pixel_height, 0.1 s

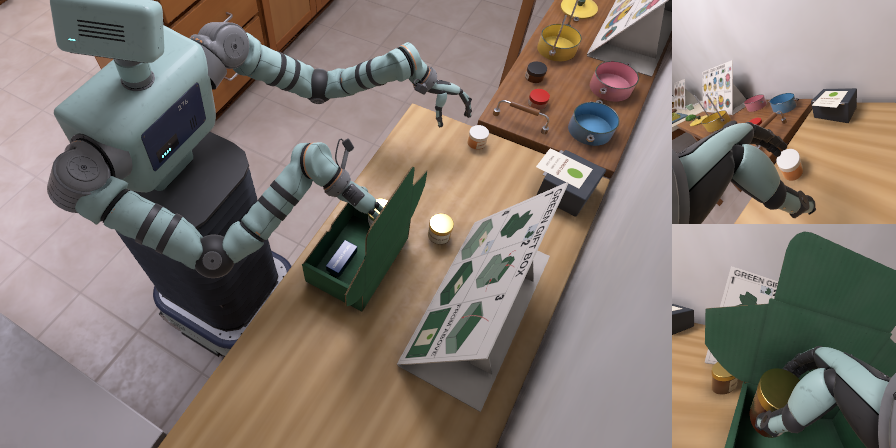R 59 992 681, 48 86 17, 55 -14 -83, 52, tips 14 7 105, 17 72 105, 3 72 105. L 262 1008 978, 23 87 -44, -93 6 -36, 65, tips 13 -1 105, 18 -78 106, 3 -78 105. Base. Camera 1130, -4 84 55, 100 4 0

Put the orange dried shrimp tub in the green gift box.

R379210138500500500485t500512499i501493501m500496499 L464110110499489499501t500499500i500501500m500500500 B500500500
